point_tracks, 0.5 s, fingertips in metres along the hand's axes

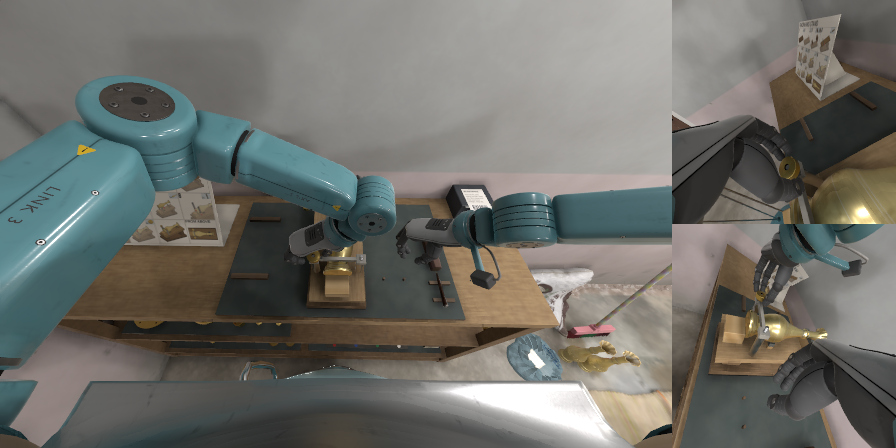R 172 71 505, 0 61 79, -76 -52 40, 16, tips 16 31 124, 24 62 125, 7 62 125. L -52 69 500, 0 47 88, 98 -15 8, 39, tips 15 -20 124, 24 -73 126, 7 -73 126. Base. Head 0 52. Camera 645, 0 -61 -79
0: (429.5, 221.8, 0.410)
1: (418.7, 259.2, 0.498)
2: (404.4, 250.1, 0.512)
3 thumb: (0.016, 0.031, 0.124)
4 index: (0.024, 0.062, 0.125)
5 middle: (0.007, 0.062, 0.125)
10: (305.4, 229.8, 0.394)
11: (324.8, 251.6, 0.502)
12: (298.8, 255.9, 0.498)
13 thumb: (0.015, -0.020, 0.124)
14 index: (0.024, -0.073, 0.126)
15 middle: (0.007, -0.073, 0.126)
base: (0.000, 0.000, 0.000)
head: (-0.001, 0.909)

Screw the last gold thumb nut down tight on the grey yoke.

0: (429.3, 221.8, 0.410)
1: (418.7, 259.3, 0.498)
2: (404.3, 250.1, 0.512)
3 thumb: (0.015, 0.030, 0.124)
10: (303.0, 219.1, 0.365)
11: (324.1, 244.7, 0.473)
12: (296.5, 249.3, 0.468)
15 middle: (0.007, -0.074, 0.126)
